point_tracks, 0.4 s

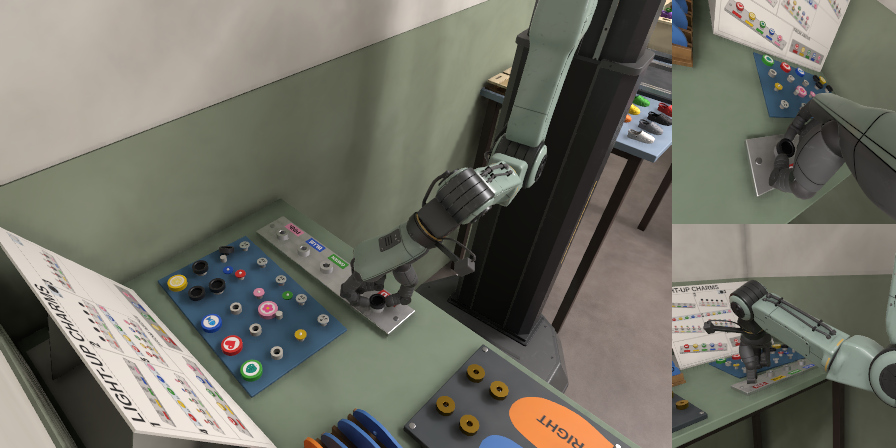R 73 145 907, -1 76 65, -100 1 -3, 12, tips 22 34 129, 23 78 131, 8 53 80, -13 50 71. Camera 1535, 1 -76 -65
0: (380.4, 255.7, 0.829)
1: (384.7, 303.2, 0.908)
2: (366.8, 303.4, 0.907)
3: (0.022, 0.034, 0.129)
4: (0.023, 0.078, 0.131)
5: (0.008, 0.053, 0.080)
6: (-0.013, 0.050, 0.071)

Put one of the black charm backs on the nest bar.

0: (380.6, 256.1, 0.830)
1: (386.4, 303.6, 0.909)
2: (365.3, 303.9, 0.907)
3: (0.022, 0.029, 0.129)
4: (0.022, 0.082, 0.131)
